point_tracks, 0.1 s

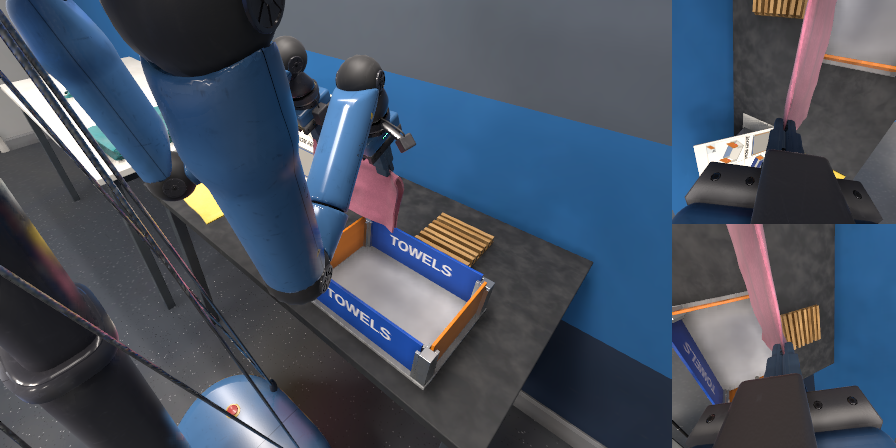R 103 -118 776, 29 51 81, 62 -74 25, 4. L -28 -196 873, 29 51 81, -62 74 -25, 4. Base. Camera 1502, -1 -77 -64
0: (372.2, 125.4, 0.679)
1: (380.4, 170.9, 0.773)
2: (387.2, 162.8, 0.779)
10: (305.4, 100.1, 0.775)
11: (320.0, 143.4, 0.870)
12: (326.5, 136.4, 0.876)
base: (0.000, 0.000, 0.000)

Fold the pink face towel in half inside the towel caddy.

0: (396.0, 134.0, 0.652)
1: (402.6, 179.3, 0.746)
2: (408.3, 172.3, 0.751)
10: (324.6, 106.8, 0.748)
11: (338.3, 150.1, 0.842)
12: (343.7, 144.1, 0.847)
